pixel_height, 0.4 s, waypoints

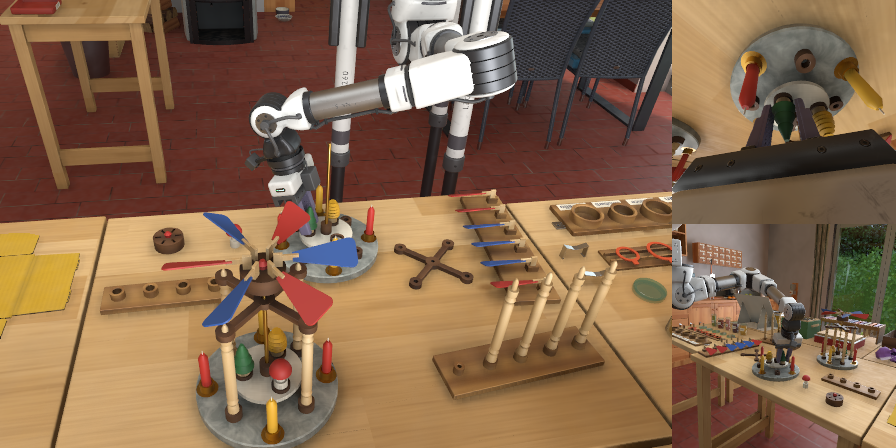R -24 635 860, 30 95 -9, 29 0 96, 30. Base. Camera 703, 3 59 80, 100 -5 0

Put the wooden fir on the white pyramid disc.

R307222068500500500510
